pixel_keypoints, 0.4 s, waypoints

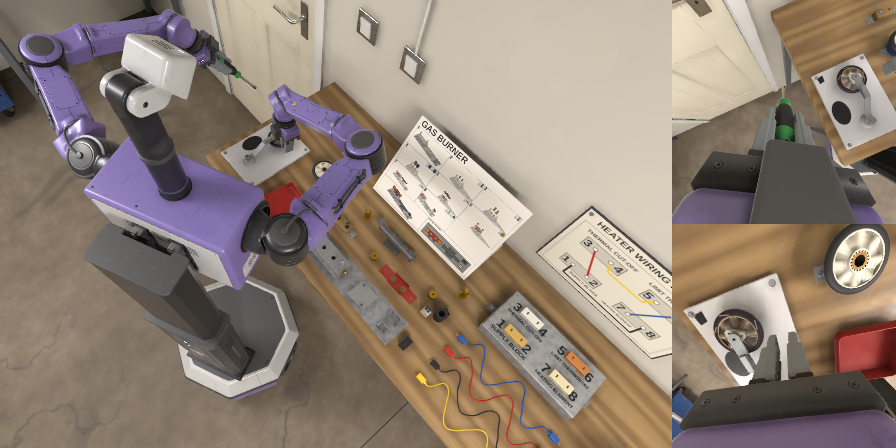R -160 -256 1422, -6 45 89, 52 78 -35, 15. L -352 -507 1394, 49 21 85, 11 95 -29, 25. Base. Camera 1250, 7 -45 -89

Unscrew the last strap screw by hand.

R409352497414381498414395496 L362233500390269502390258498 B500500500
